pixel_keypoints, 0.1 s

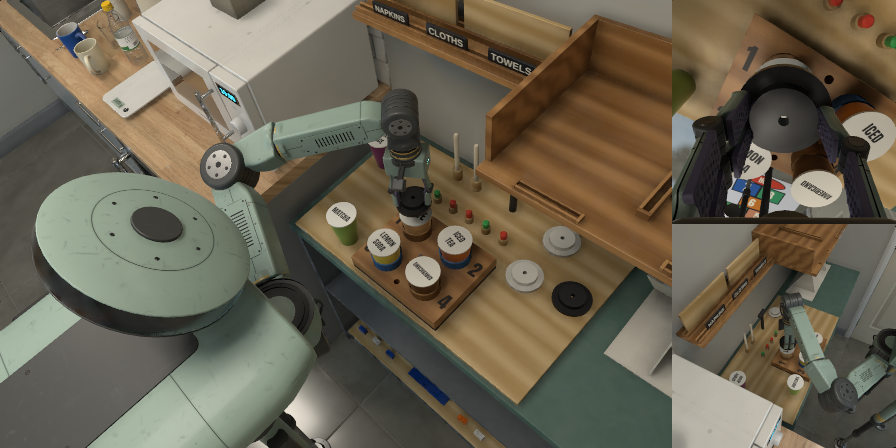R 168 -62 1182, 21 57 80, 94 12 -33, 53. Base. Camera 1128, -21 -57 -79

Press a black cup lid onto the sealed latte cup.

R570401502561454500589458503
